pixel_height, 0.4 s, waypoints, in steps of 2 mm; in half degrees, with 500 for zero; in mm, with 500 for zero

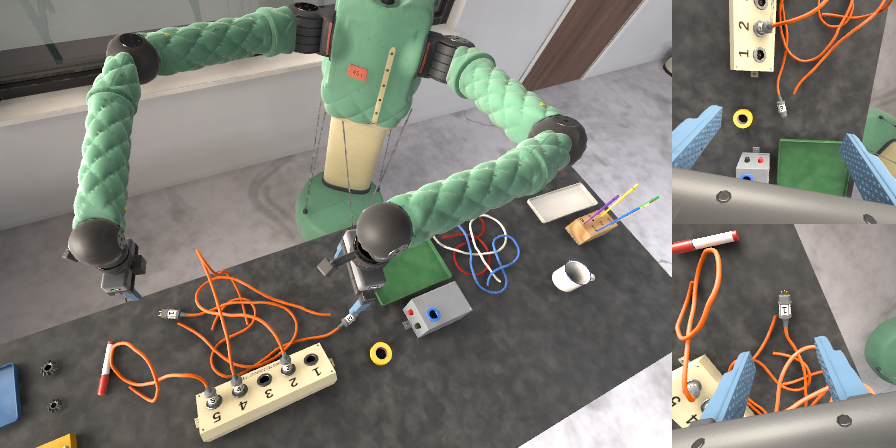R -372 872 322, 0 100 0, -15 0 99, 56. L 104 712 284, -14 99 -3, -25 0 97, 110. Camera 1986, 10 86 50, 99 -11 0

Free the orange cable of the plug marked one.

R135282557500519500500 L347280637
